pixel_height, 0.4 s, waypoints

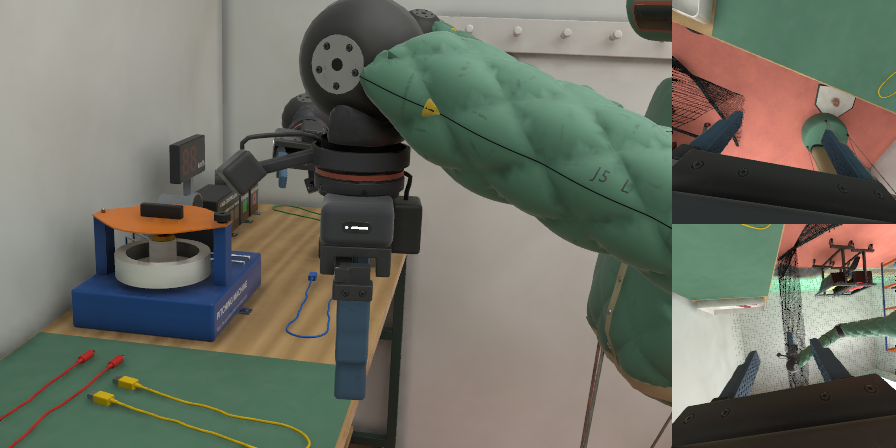R -29 242 1115, 6 30 -95, 99 10 10, 70. L 20 241 537, 0 100 0, 4 0 100, 110. Base. Camera 572, 1 26 96, 100 -3 0

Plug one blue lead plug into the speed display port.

R333237220551485501491 L351344331 B500500500
